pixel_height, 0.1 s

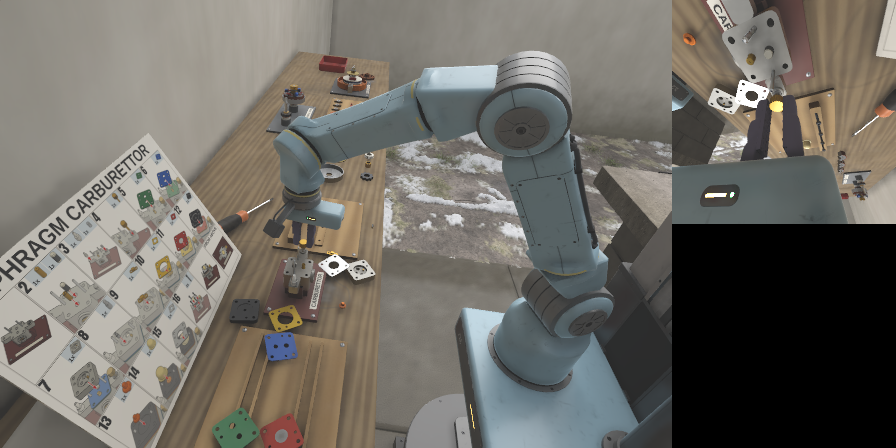R -30 485 587, -1 100 0, -97 -1 23, 15. Camera 579, 5 60 80, 100 -8 0

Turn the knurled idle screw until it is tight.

R299237094499555500494
